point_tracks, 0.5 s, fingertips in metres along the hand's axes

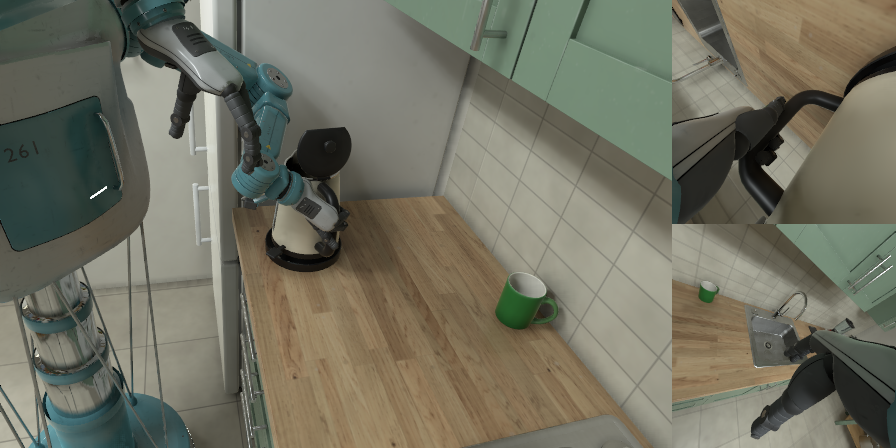R -147 -96 574, -11 81 57, 87 36 -34, 96, tips 15 -12 123, 21 106 124, 4 106 125. L 11 -31 1006, 50 -14 85, -64 -72 26, 0, tips 60 -100 76, 22 -46 82, 8 -34 71. Camera 713, 11 -81 -57
0: (208.9, 39.5, 0.505)
1: (176.1, 128.6, 0.594)
2: (251.9, 158.0, 0.554)
3 thumb: (0.015, -0.012, 0.123)
4 index: (0.021, 0.106, 0.124)
5 middle: (0.004, 0.106, 0.125)
10: (309.2, 215.6, 0.904)
11: (337.4, 205.1, 1.009)
12: (343.5, 211.9, 1.004)
13 thumb: (0.060, -0.100, 0.076)
14 index: (0.022, -0.046, 0.082)
15 middle: (0.008, -0.034, 0.071)

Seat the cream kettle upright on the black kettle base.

0: (207.6, 39.2, 0.504)
1: (175.0, 128.5, 0.593)
2: (250.8, 157.8, 0.553)
10: (308.0, 221.5, 0.908)
11: (335.8, 209.7, 1.014)
12: (341.7, 216.7, 1.009)
13 thumb: (0.064, -0.096, 0.080)
14 index: (0.022, -0.045, 0.078)
15 middle: (0.005, -0.037, 0.064)
